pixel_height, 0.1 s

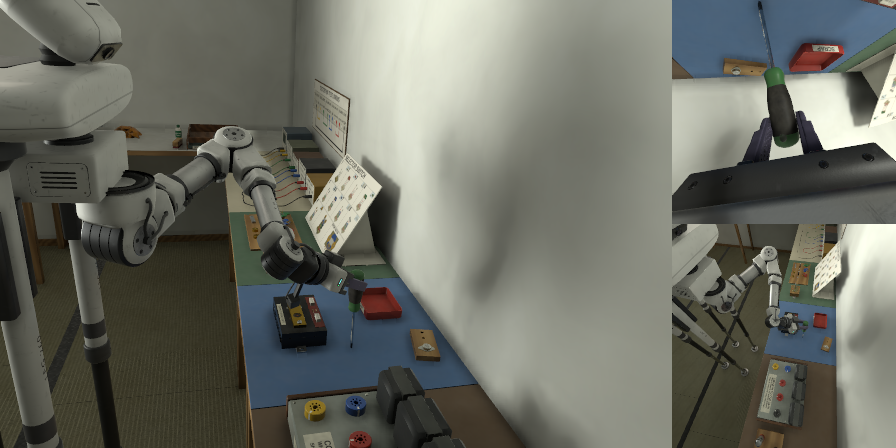R 79 532 999, 69 48 54, -62 2 78, 33. Base. Camera 709, 2 37 93, 100 -7 0

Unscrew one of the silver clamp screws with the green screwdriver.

R354283173496501504496 B500500500
